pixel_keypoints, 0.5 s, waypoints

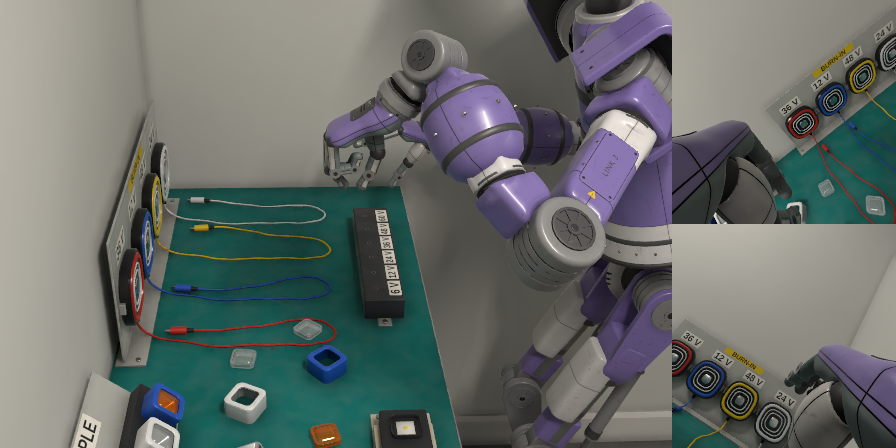R 77 -120 1732, -79 59 19, -60 -64 -48, 96, tips 15 -12 123, 21 106 124, 4 106 125, -13 107 122. L 23 -60 1285, -1 85 52, 100 3 -2, 3, tips 16 -33 123, 16 -58 124, 6 -43 74, -10 -40 65. Base. Camera 954, 2 -86 -52

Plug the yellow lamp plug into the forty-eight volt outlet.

R649350492597419485581344481i500500500m500500500r500500500 L517322500525437500504436500t499505501i499492502m500500501r500500501
